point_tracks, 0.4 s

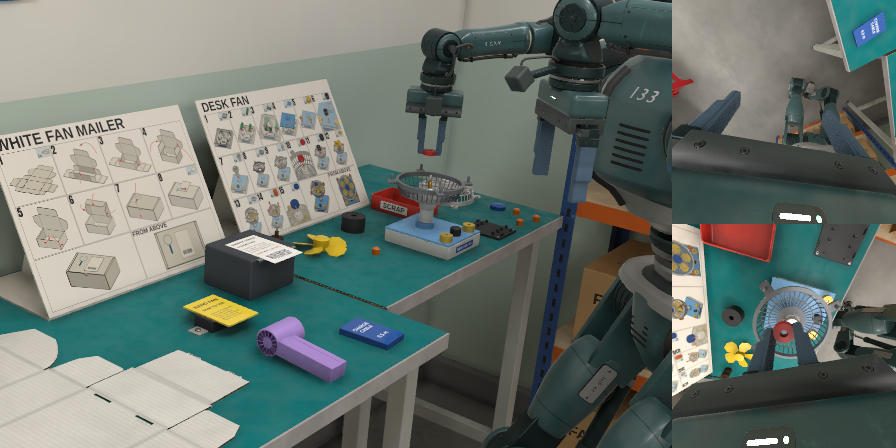R 191 -155 1977, -7 94 33, 98 12 -13, 25. L 289 -58 1260, -8 94 33, -18 -34 92, 110. Base. Camera 679, 8 -94 -33
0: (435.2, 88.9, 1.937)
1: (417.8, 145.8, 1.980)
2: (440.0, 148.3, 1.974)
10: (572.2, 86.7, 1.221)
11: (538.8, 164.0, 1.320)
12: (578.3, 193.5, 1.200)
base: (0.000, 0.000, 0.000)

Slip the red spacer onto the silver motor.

0: (435.1, 89.0, 1.938)
1: (423.9, 146.6, 1.979)
2: (433.7, 147.7, 1.976)
10: (572.1, 86.3, 1.221)
11: (538.7, 163.6, 1.321)
12: (578.2, 193.0, 1.201)
base: (0.015, 0.038, -0.054)
